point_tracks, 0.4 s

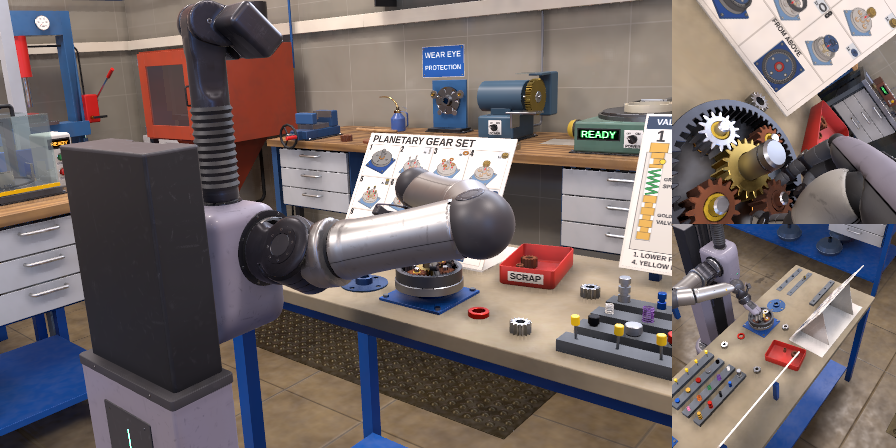R 203 86 1268, 6 97 24, 67 -21 71, 16, tips 13 19 104, 13 58 105, 5 36 61, -8 34 55. Base. Camera 1268, -6 -97 -24
0: (440.7, 206.6, 1.240)
1: (436.8, 270.9, 1.255)
2: (447.4, 265.9, 1.281)
3: (0.013, 0.019, 0.104)
4: (0.013, 0.058, 0.105)
5: (0.005, 0.036, 0.061)
6: (-0.008, 0.034, 0.055)
base: (0.000, 0.000, 0.000)

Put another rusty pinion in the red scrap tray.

0: (440.3, 196.8, 1.235)
1: (438.7, 260.4, 1.256)
2: (444.8, 257.7, 1.271)
3: (0.013, 0.024, 0.103)
4: (0.013, 0.051, 0.104)
5: (0.005, 0.036, 0.057)
6: (-0.008, 0.034, 0.051)
